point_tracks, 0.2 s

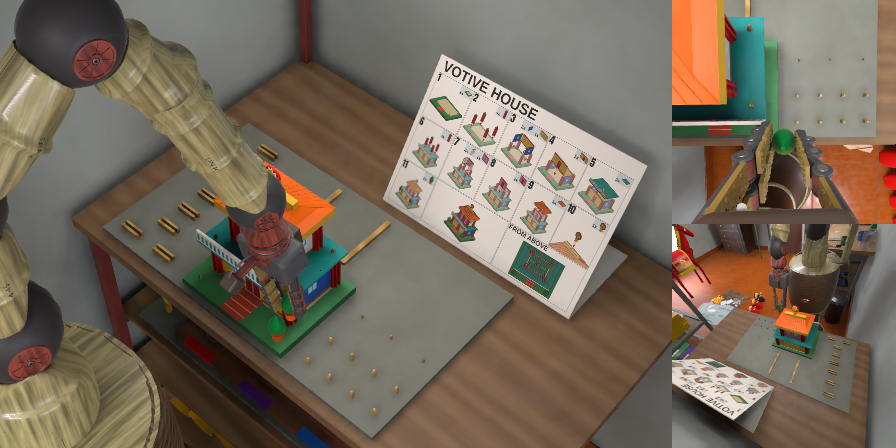R -73 121 1630, 12 55 83, 76 48 -43, 26. Base. Camera 1461, 0 -66 -75
0: (275.0, 260.4, 1.531)
1: (277.3, 292.9, 1.640)
2: (299.4, 308.2, 1.620)
base: (0.000, 0.000, 0.000)

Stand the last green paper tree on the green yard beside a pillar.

0: (234.6, 244.5, 1.539)
1: (239.1, 278.4, 1.648)
2: (259.9, 292.8, 1.629)
